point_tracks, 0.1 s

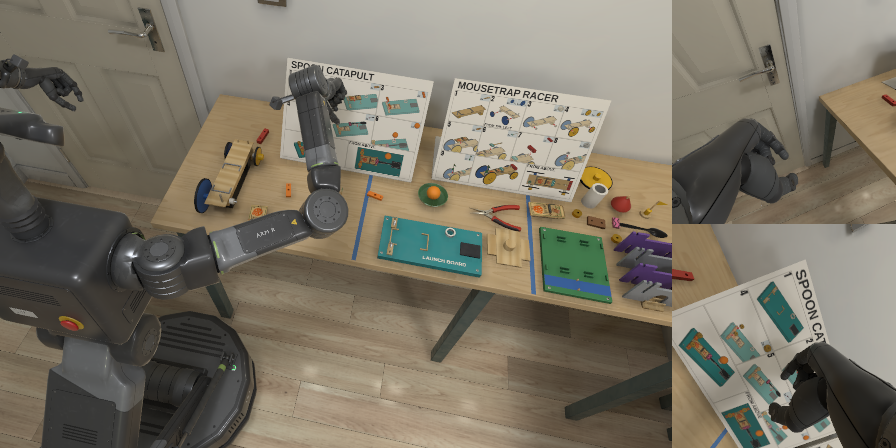R -1 -305 1184, 42 48 77, -6 -83 56, 22, tips 15 21 124, 15 72 125, 6 44 74, -10 40 66, -22 39 60. L -726 -339 1191, 38 58 72, -20 81 -55, 12, tips 16 -28 124, 15 -66 125, 7 -44 74, -10 -40 66, -21 -39 60. Base. Camera 1023, 2 -56 -83
0: (314.6, 80.5, 1.092)
1: (335.0, 117.8, 1.172)
2: (334.0, 107.5, 1.195)
3: (0.015, 0.021, 0.124)
4: (0.015, 0.072, 0.125)
5: (0.006, 0.044, 0.074)
6: (-0.010, 0.040, 0.066)
7: (-0.022, 0.039, 0.060)
10: (35.8, 64.5, 1.104)
11: (70.9, 104.7, 1.182)
12: (76.9, 97.3, 1.200)
13: (0.016, -0.028, 0.124)
14: (0.015, -0.066, 0.125)
15: (0.007, -0.044, 0.074)
16: (-0.010, -0.040, 0.066)
17: (-0.021, -0.039, 0.060)
base: (0.000, 0.000, 0.000)

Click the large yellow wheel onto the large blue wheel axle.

0: (315.5, 80.9, 1.092)
1: (335.7, 118.1, 1.172)
2: (334.8, 107.8, 1.196)
4: (0.014, 0.072, 0.125)
6: (-0.010, 0.040, 0.065)
7: (-0.021, 0.039, 0.060)
10: (36.4, 64.3, 1.104)
11: (71.5, 104.6, 1.182)
12: (77.5, 97.2, 1.199)
14: (0.015, -0.065, 0.125)
15: (0.006, -0.044, 0.073)
base: (0.000, -0.018, 0.000)
